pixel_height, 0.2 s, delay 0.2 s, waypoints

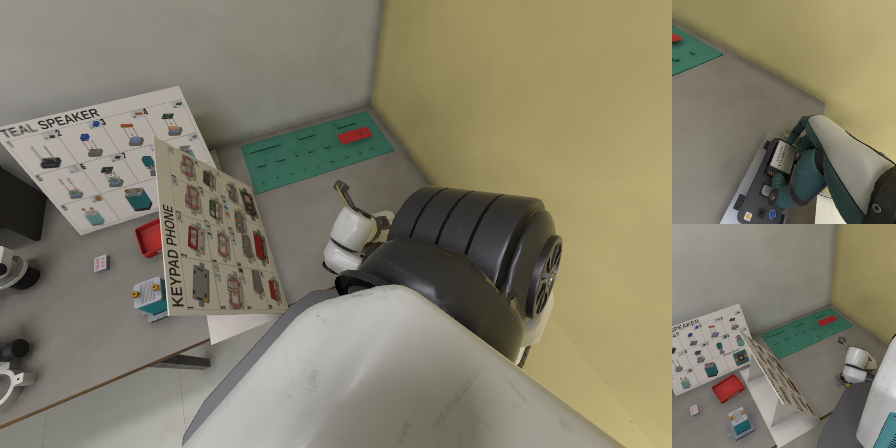R 104 647 352, -10 97 21, 92 1 40, 32, tips 16 15 109, 16 78 108, 7 44 64, -10 42 57, -22 41 52. Base. Head -50 60. Camera 684, 0 87 50, 100 0 0

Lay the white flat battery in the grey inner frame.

R373231034499500499484t500505499i501495499m500500500r500500500l501499501 B500500501 E500500
